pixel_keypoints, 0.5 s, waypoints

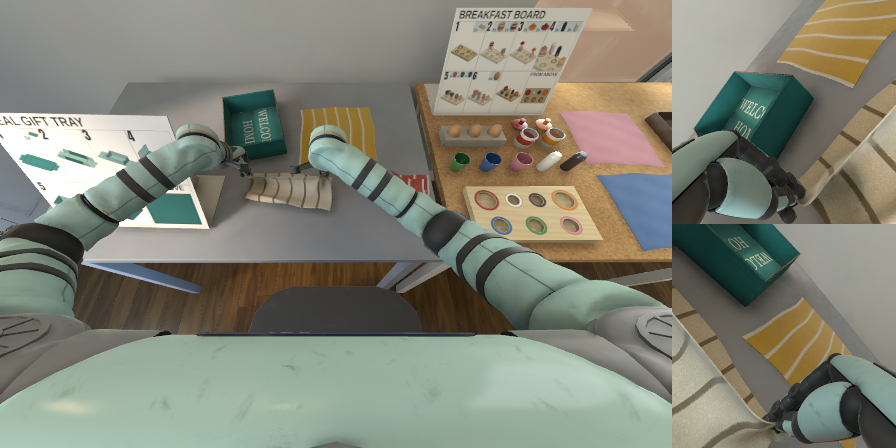R -36 -145 654, 0 50 86, -9 -86 50, 0, tips 9 44 102, 18 38 104, 2 45 108. L -264 -149 655, -1 50 87, -3 86 -50, 0, tips 12 -43 103, 19 -44 106, 4 -32 101. Base. Head 0 60. Camera 1403, 0 -43 -90

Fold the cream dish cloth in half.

R483398393486445425486437422t509526484i497480489m503481490 L381394393402444424403434421t505474484i496524487m500503498
